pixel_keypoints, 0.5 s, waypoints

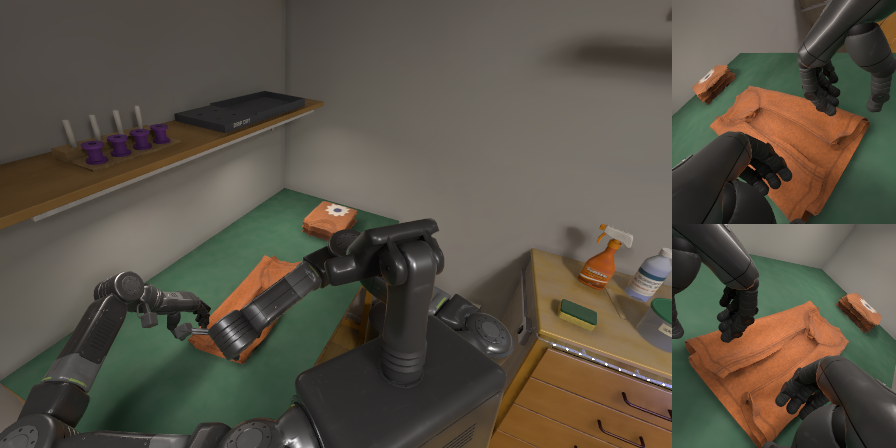R -243 305 839, -15 80 57, -2 -58 81, 36, tips 15 21 125, 21 72 125, 4 73 126, -13 73 122, -28 75 109. L -370 273 868, 2 85 53, -72 38 -58, 38, tips 15 -20 124, 21 -73 125, 4 -74 125, -12 -74 122, -28 -76 109. Base. Camera 776, 8 -85 -52

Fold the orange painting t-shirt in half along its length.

R404654527401713526407679530t500500500i500500500m500500500r500500500l500500500 L347624528349683525371661528t500500500i500500500m500500500l500500500 B500500500
